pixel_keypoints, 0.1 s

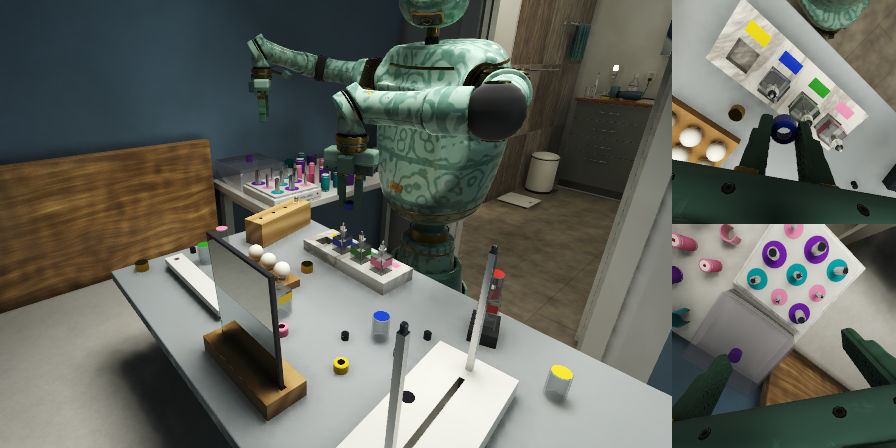R -245 -371 1363, -1 91 41, 8 41 -91, 110. L 31 -48 890, -2 92 40, 93 16 -32, 24. Base. Camera 1275, 2 -91 -41

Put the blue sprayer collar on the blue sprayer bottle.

R426282500 L509403522515480525500478517
